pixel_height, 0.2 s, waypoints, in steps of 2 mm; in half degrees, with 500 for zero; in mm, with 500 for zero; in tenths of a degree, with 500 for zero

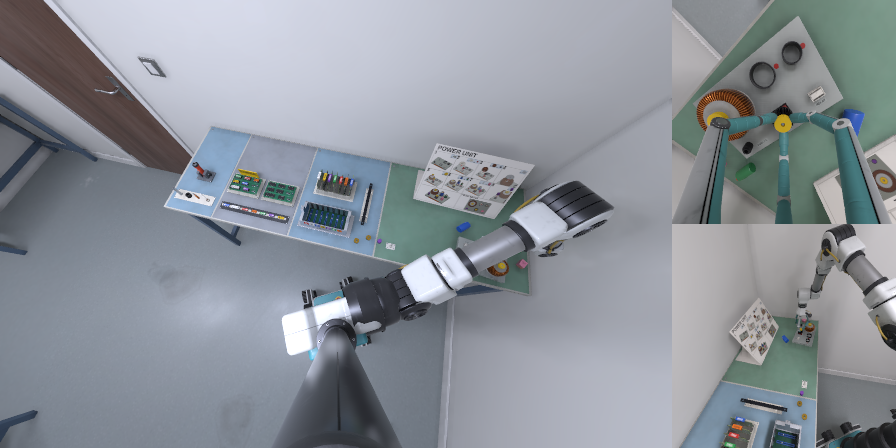R 688 1012 268, 0 100 0, -6 0 100, 21, tips 0 -18 200, 14 8 200, -14 8 199. Base. Camera 1927, -1 93 36, 100 1 0

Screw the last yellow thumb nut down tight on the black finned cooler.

R485247458500493500501t500500500i501501500m499501500 B500500500
